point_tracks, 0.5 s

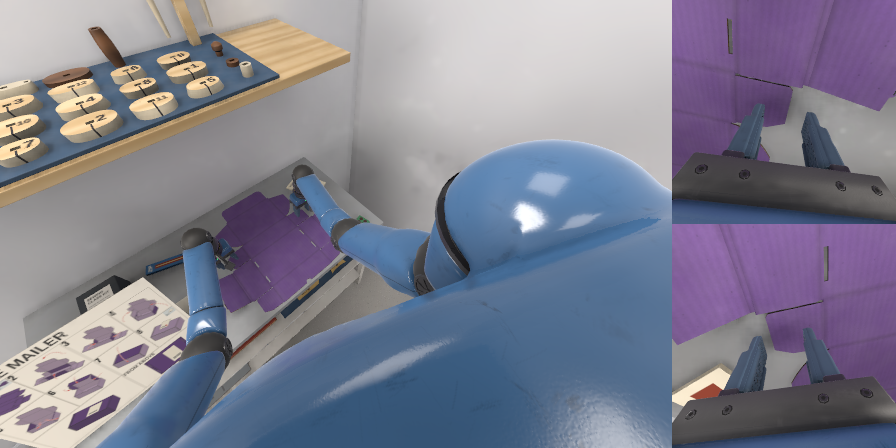R -149 -60 986, -14 50 85, -73 52 -43, 45. L -411 141 856, -2 42 91, -74 61 -30, 45. Base. Head -34 57. Camera 1675, 0 -54 -84
0: (301.6, 192.4, 0.884)
1: (307.0, 205.7, 1.000)
2: (295.2, 213.0, 0.972)
10: (212.5, 250.3, 0.747)
11: (219.9, 265.5, 0.847)
12: (234.9, 254.3, 0.866)
base: (0.000, 0.000, 0.000)
head: (-0.598, 1.000)

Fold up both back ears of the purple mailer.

0: (301.0, 193.6, 0.887)
1: (306.5, 206.8, 1.003)
2: (294.7, 214.1, 0.975)
10: (214.2, 250.2, 0.753)
11: (221.3, 265.3, 0.853)
12: (236.2, 254.1, 0.872)
